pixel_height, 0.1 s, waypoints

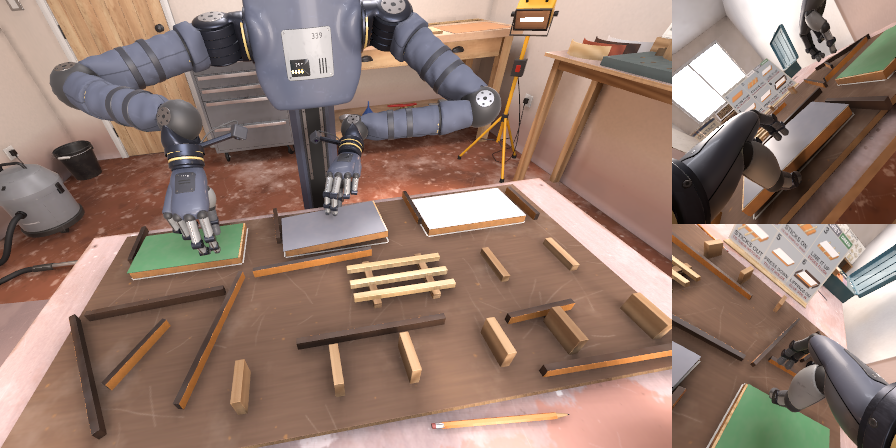R -263 378 444, 0 100 0, 14 0 -99, 38, tips 15 20 125, 24 74 126, 6 74 125, -10 40 66, -21 39 59. L -29 435 604, -11 88 -46, 21 47 86, 60, tips 15 -9 125, 24 -84 126, 7 -84 126, -10 -40 66, -21 -39 60. Base. Camera 482, -4 63 78, 100 6 0

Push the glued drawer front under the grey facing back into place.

R212237104500500500501r500501500l500500499 L354204049500500500501t500500500i500500500m500500500r500500500l500500499 B500500500
